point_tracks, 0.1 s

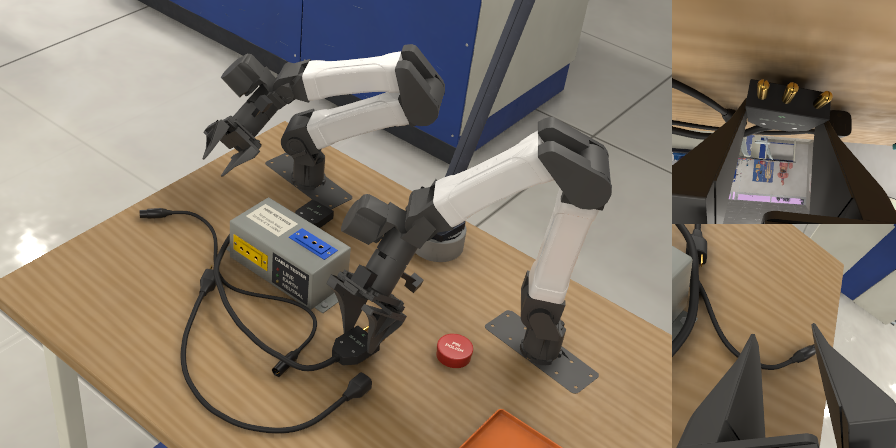R -217 -111 1876, -59 74 -33, -70 -67 -25, 43. L 41 187 1686, -50 86 10, 67 45 -59, 53. Camera 1234, 6 -77 -63
0: (255.9, 115.5, 1.916)
1: (228.3, 173.8, 1.884)
2: (202.9, 150.3, 1.868)
10: (397.0, 274.3, 1.674)
11: (375.5, 348.9, 1.665)
12: (344.9, 325.6, 1.708)

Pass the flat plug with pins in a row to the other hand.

0: (248.5, 112.6, 1.898)
1: (223.3, 172.8, 1.868)
2: (196.6, 150.2, 1.852)
10: (401.5, 264.2, 1.664)
11: (372.8, 335.7, 1.651)
12: (348.5, 315.6, 1.692)
